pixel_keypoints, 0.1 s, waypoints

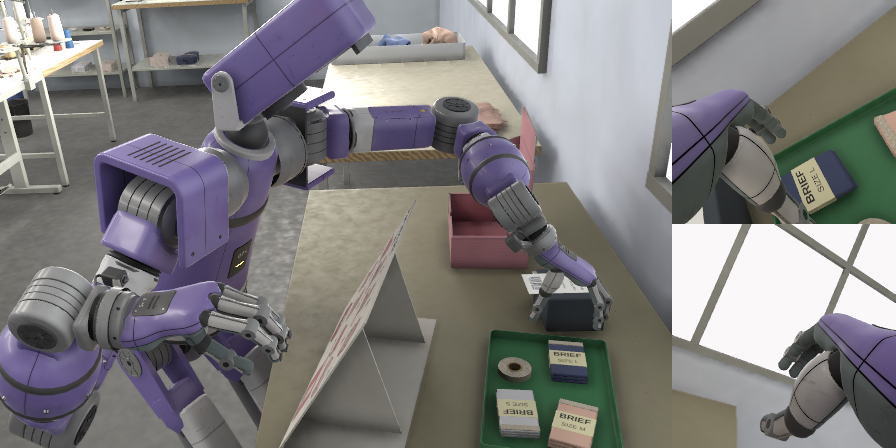R -81 134 728, 77 57 29, 62 -56 -54, 52, tips 15 13 125, 21 80 125, 4 80 126, -13 81 122. L 406 165 1189, 2 94 34, -97 -7 24, 91, tips 15 11 123, 21 -94 126, 4 -95 125, -12 -97 121. Base. Camera 1579, -5 -90 -43

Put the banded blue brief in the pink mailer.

R329593500403708502443659499t500500500m500500500 L738562506703652504762660506t500490502i500502500m500503500r500504500 B500500500
